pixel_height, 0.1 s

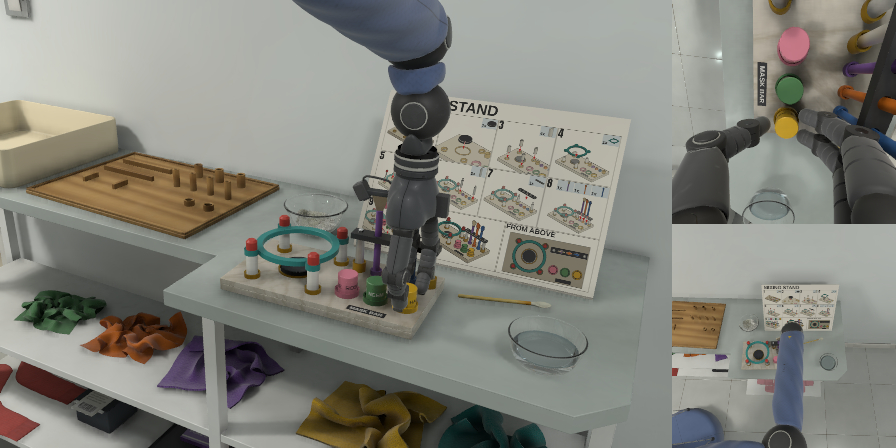R 117 461 841, 1 100 1, 40 -1 92, 36, tips 0 -30 176, 15 28 178, -15 28 178. Base. Camera 518, 1 40 92, 100 -3 0

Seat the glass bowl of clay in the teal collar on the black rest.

R406282065500500500501t500500500i500501500m500501500 B500500500
